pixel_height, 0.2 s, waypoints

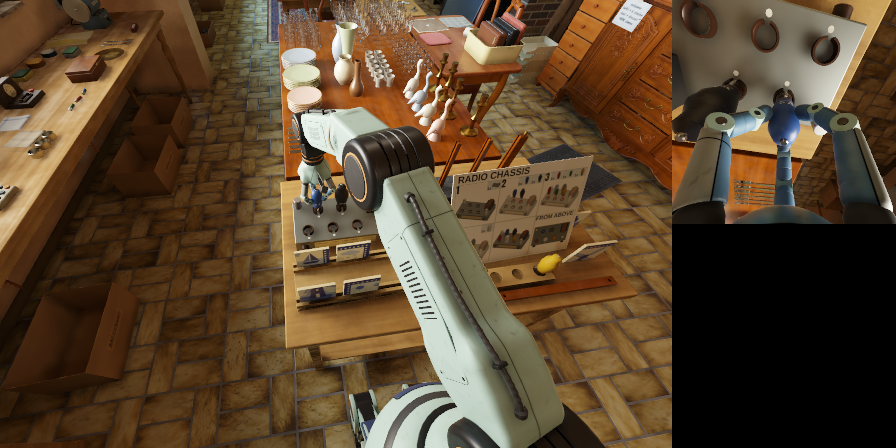R -62 646 578, 1 100 -1, -98 1 17, 30, tips 0 -23 146, 19 11 147, -21 12 146. Base. Camera 770, 0 81 59, 100 0 0

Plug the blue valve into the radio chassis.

R316196120500500500485t500517492i478488488m521488489 B500500500
